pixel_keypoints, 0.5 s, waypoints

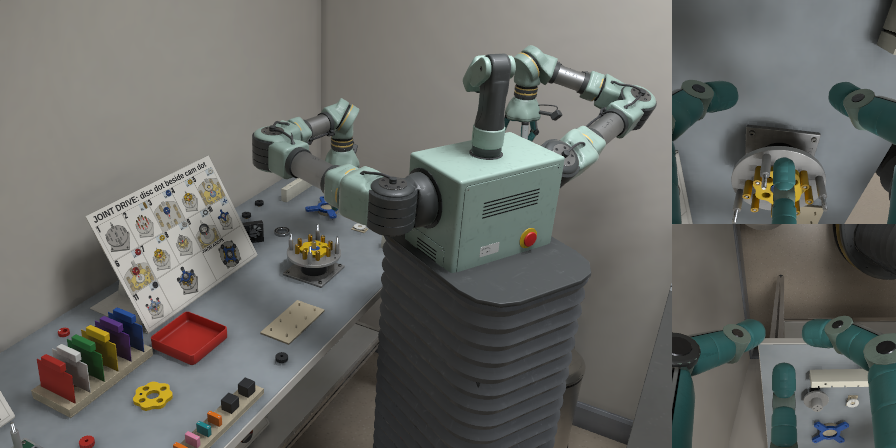R 499 -205 1972, -1 88 47, -87 22 -43, 30, tips 0 -23 147, 20 11 146, -20 12 146. L 14 -69 1974, -1 89 46, 99 -5 12, 70, tips 0 42 147, 37 -21 147, -38 -22 147. Base. Camera 1004, 1 -88 -47

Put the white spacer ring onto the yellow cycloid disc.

R685325500t500500500i500500500m500500500 L524407548535464547510465548t500494500i494503499m508504500 B500500500
